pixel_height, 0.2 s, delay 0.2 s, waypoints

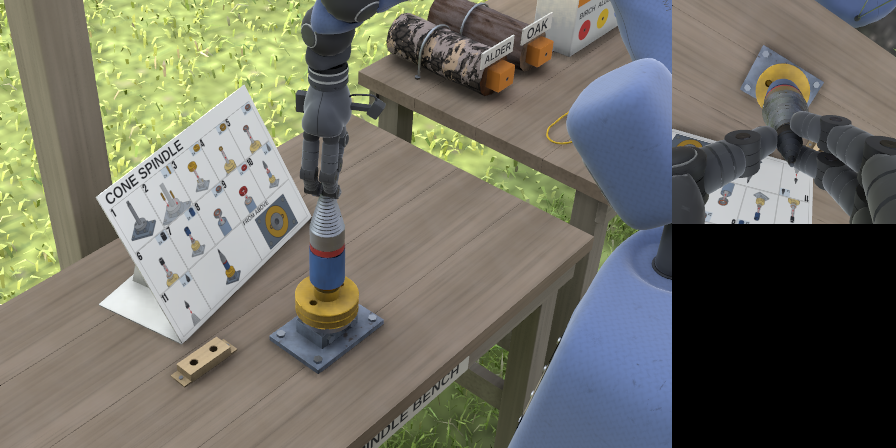R -6 967 1318, 0 100 -3, -28 -3 -96, 8, tips 0 -16 175, 15 14 177, -15 16 178. Base. Camera 1297, 0 62 78, 100 -1 0

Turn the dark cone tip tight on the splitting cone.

R329179332501584500492t500514494i500487495m500484493 B500500500
